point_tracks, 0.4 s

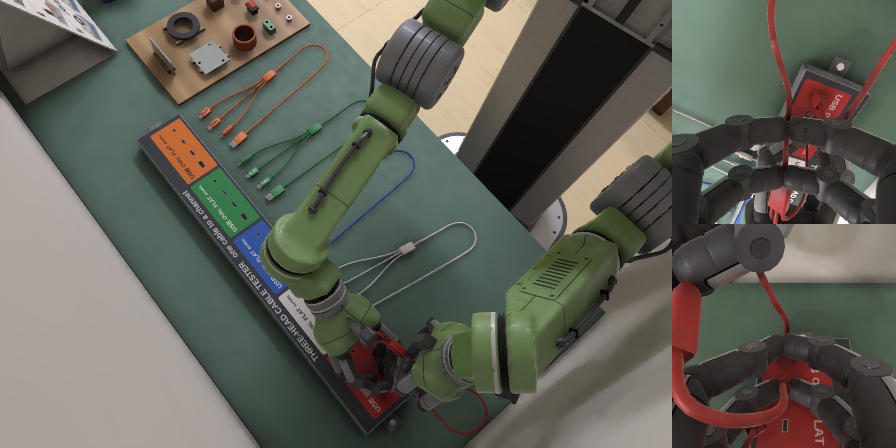R 67 229 898, 49 78 39, -75 60 -28, 0, tips 18 -4 144, 18 4 143, -18 8 145, -18 -8 146. L 115 197 841, -21 27 94, -50 79 -34, 0, tips 19 8 131, 18 -4 131, -18 -6 132, -18 7 132. Base. Camera 980, 6 -36 -93
0: (341.2, 319.0, 0.851)
1: (384.8, 372.3, 0.900)
2: (375.0, 381.4, 0.895)
3: (0.018, -0.004, 0.144)
4: (0.018, 0.004, 0.143)
5: (-0.018, 0.008, 0.145)
6: (-0.018, -0.008, 0.146)
10: (451.5, 359.0, 0.728)
11: (414.2, 370.3, 0.837)
12: (420.8, 357.9, 0.844)
13: (0.019, 0.008, 0.131)
14: (0.018, -0.004, 0.131)
15: (-0.018, -0.006, 0.132)
16: (-0.018, 0.007, 0.132)
base: (0.000, 0.000, 0.000)

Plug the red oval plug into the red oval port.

0: (340.9, 319.3, 0.854)
1: (384.4, 372.4, 0.903)
2: (374.7, 381.4, 0.898)
3: (0.018, 0.025, 0.122)
4: (0.018, -0.036, 0.110)
5: (-0.018, -0.036, 0.109)
6: (-0.018, 0.037, 0.108)
10: (451.6, 358.8, 0.728)
11: (414.2, 370.2, 0.837)
12: (420.8, 357.8, 0.844)
13: (0.019, -0.004, 0.123)
14: (0.018, 0.013, 0.119)
15: (-0.018, 0.012, 0.119)
16: (-0.018, -0.010, 0.120)
